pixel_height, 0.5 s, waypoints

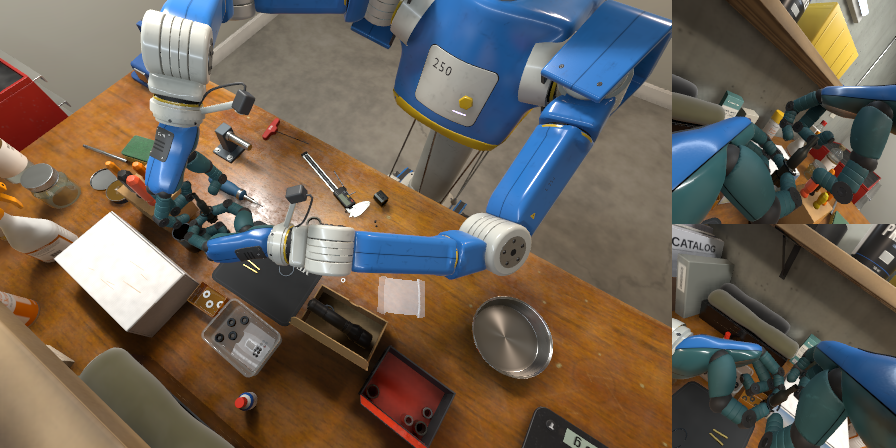R -212 447 248, 13 98 -12, -56 -3 -83, 29, tips 16 17 107, 16 77 108, 6 44 74. L -215 471 253, -64 22 73, 75 0 66, 2, tips 18 -34 106, 18 -57 108, 7 -45 63. Base. Camera 688, 0 90 44, 100 0 0

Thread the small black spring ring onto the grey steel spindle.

R194196270500499501501t500500500i500500500m500500500 L205211217499500500498t500498499i501504498m500500501 B500501500
